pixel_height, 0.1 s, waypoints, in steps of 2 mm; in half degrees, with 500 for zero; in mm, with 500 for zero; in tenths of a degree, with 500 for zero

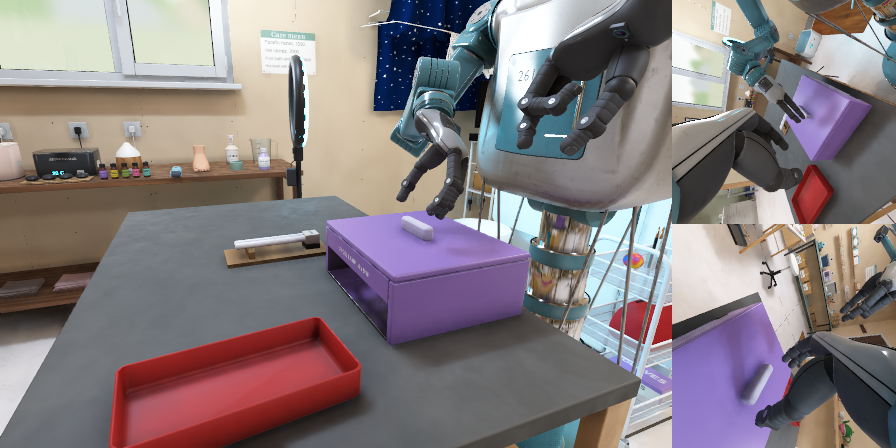R 126 133 544, -46 87 -17, 35 0 -94, 80, tips 15 -1 124, 21 95 125, 4 95 125. L 204 27 368, -46 87 -17, 36 0 -93, 20, tips 15 -22 124, 15 -71 125, 6 -44 74. Base. Camera 1100, 0 30 96, 100 0 0

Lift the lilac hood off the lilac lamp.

R418219469499500499494t500505500i500493500m500495500 L548138536501500499500t500501500i500500500m500500500 B501499500
